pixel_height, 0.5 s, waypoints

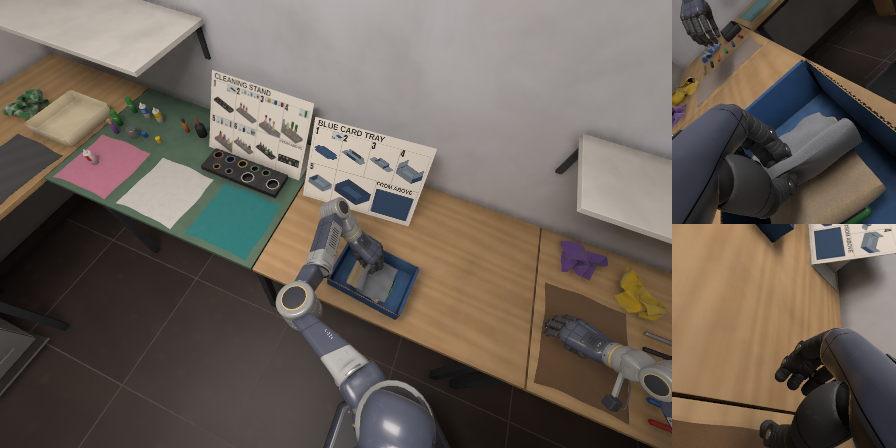R 659 875 158, 21 96 21, -70 0 71, 39, tips 15 20 124, 21 74 125, 4 74 125, -13 75 122, -27 76 109. L 149 945 388, 16 98 -13, -80 20 56, 0, tips 15 -44 122, 20 -59 125, 4 -59 124, -13 -55 121, -27 -56 109. Base. Camera 1004, 4 86 50, 100 -5 0

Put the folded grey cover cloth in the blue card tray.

R558339128500500500499t500500500i500500500m500500500r500499500l500500500 L364266051503501503500t502488495i500510497m500503499r500500501l500500500 B500500500
